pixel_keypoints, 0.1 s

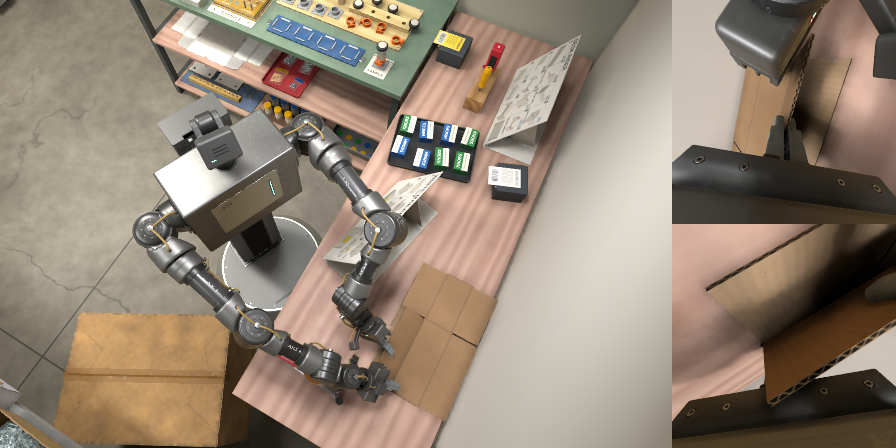R 189 513 1449, 77 33 54, 43 -90 -6, 0. L 171 406 1463, 59 73 35, -53 2 85, 3. Base. Camera 2342, -2 -38 -92

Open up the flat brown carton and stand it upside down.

R531732507556744508559736508 L532653502552688500554690506 B500500500
